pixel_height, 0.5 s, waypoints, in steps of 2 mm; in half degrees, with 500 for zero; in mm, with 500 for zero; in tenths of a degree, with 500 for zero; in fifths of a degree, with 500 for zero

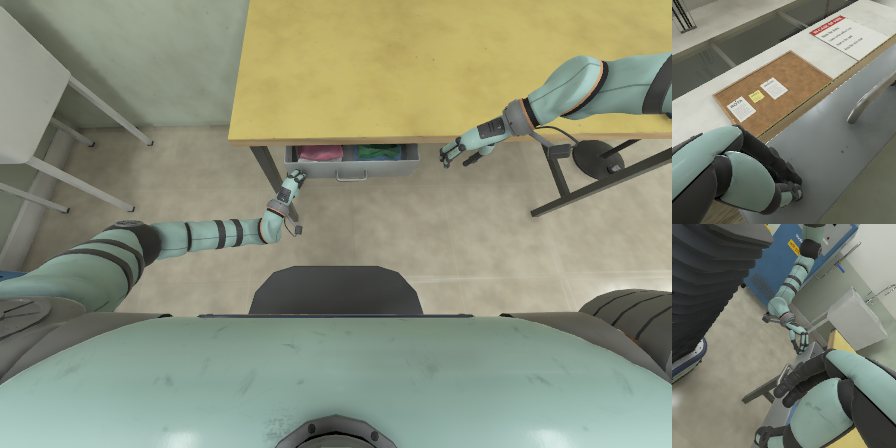R 274 439 294, 0 100 0, -100 0 -1, 31, tips 13 17 104, 17 61 105, 3 61 105. L -103 617 362, 35 52 78, -22 85 -47, 0, tips 13 -36 104, 18 -44 105, 4 -39 104. Base. Head 0 63. Camera 1321, 0 95 32, 100 0 0

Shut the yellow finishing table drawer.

R456161441500500500501t500500500i500500500m500500500 L303167352505489498500t500497499i499503499m500498501 B500500500 E500499
